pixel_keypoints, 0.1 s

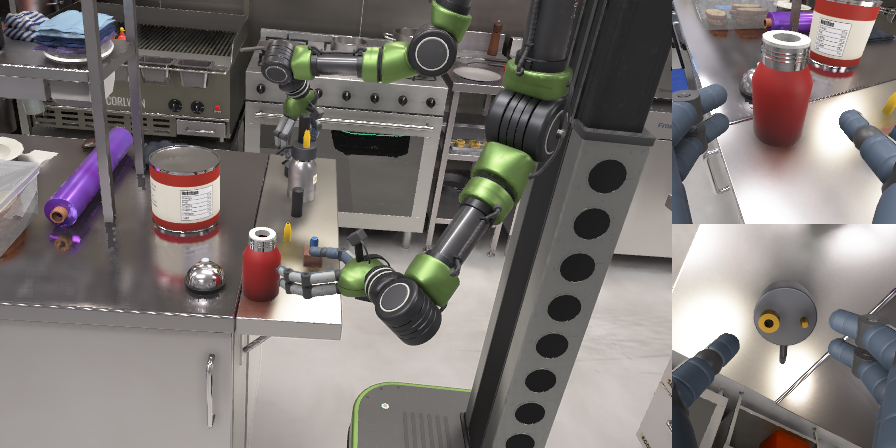R -95 -190 1544, -9 87 48, -73 27 -63, 65, tips 0 -42 145, 12 40 146, -12 40 146. L -57 68 1043, -87 -14 47, 48 -38 79, 81, tips 0 50 146, 12 -48 147, -12 -48 147. Base. Camera 652, 9 -87 -48

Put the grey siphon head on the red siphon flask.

R463318501475383503446393500t500500500i500500500m500500500 L526577502479540504446581500t500500500i500500500m500500500 B500500500
